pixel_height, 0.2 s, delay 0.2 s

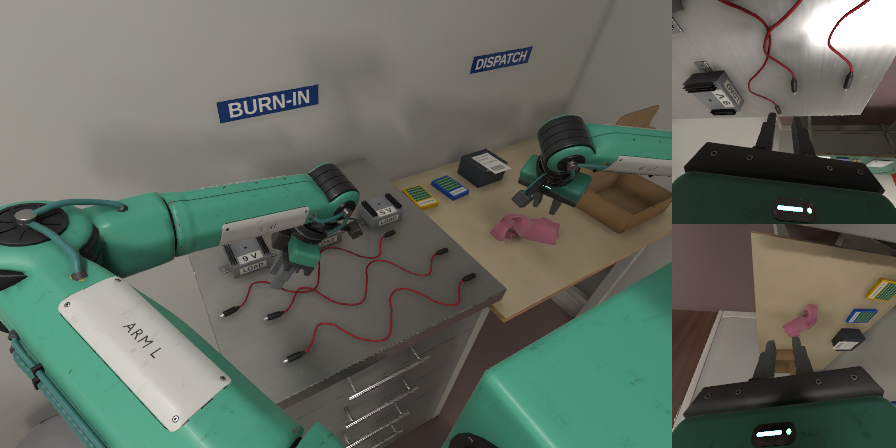R 456 489 628, 34 88 34, -71 0 70, 24. L -97 539 463, -47 88 -7, 16 1 -99, 24. Base. Camera 648, 1 66 75, 100 -2 0

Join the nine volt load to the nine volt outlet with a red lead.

R484226094506524493500 L277290073498475510500 B500500500
